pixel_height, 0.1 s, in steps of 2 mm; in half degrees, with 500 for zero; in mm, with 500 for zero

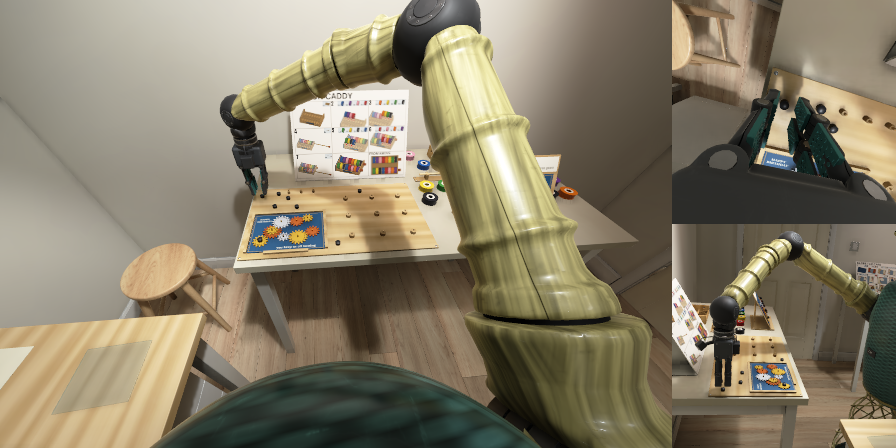R -254 449 634, 1 100 -1, 100 -1 9, 23. Camera 1301, 0 70 71, 100 0 0

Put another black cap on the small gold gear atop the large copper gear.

R259188420
